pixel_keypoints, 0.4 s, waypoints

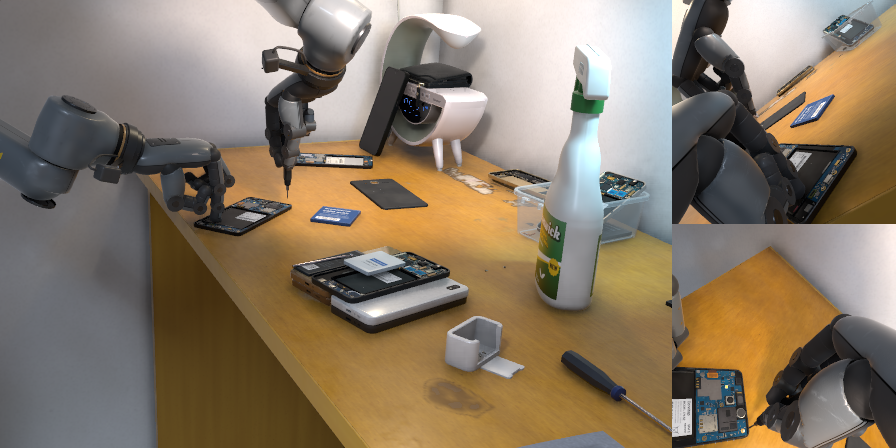R -68 -92 1198, -3 94 33, -46 -31 83, 0, tips 19 39 122, 24 54 124, 6 55 124, -14 43 56. L -156 -17 1145, 39 77 50, -79 56 -24, 0, tips 23 -44 81, 23 -38 119, 6 -44 75, -13 -40 67. Base. Camera 377, 4 -95 -32

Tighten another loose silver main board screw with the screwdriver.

R453271500457402502445398496t501520492i499490496m500488494r500500500 L340375503376492504389480504t500500499i500504498m500500501r500500500 B500500500
